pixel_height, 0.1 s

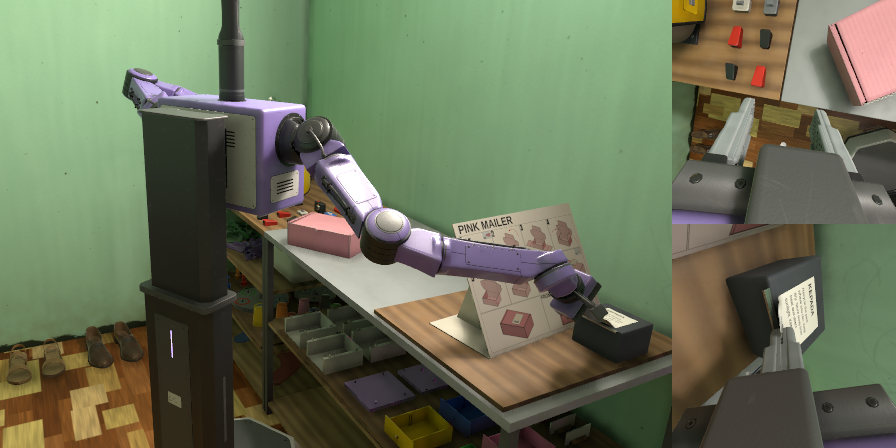R 586 543 1145, 69 62 38, 55 -78 29, 0. L -219 423 1909, 27 85 45, 46 30 -83, 59. Base. Camera 649, 1 30 95, 100 -4 0

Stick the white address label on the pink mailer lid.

R593314107500500500499 L265172226500500500500 B500500500
